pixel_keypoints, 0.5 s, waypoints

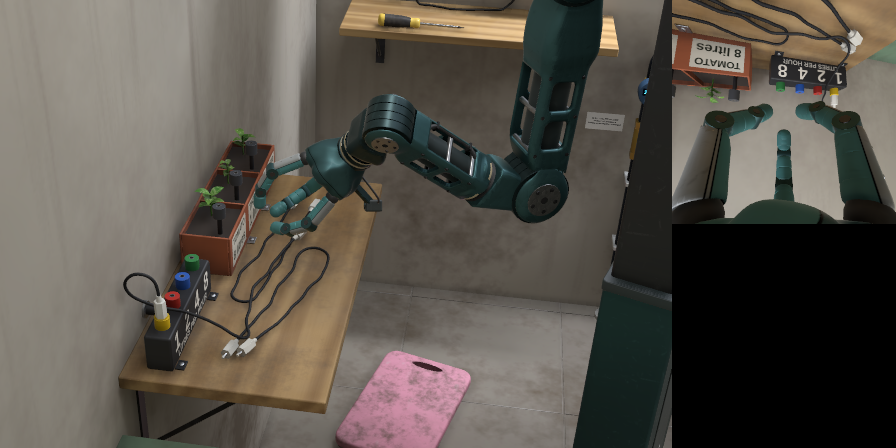R -93 -18 1522, -79 55 28, -24 15 -96, 32, tips 0 -24 152, 22 12 152, -21 12 152. Base. Camera 955, 2 -85 -53

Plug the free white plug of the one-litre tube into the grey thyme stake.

R489353579462441583458457590t500501500i500501500m500500500 B500500500
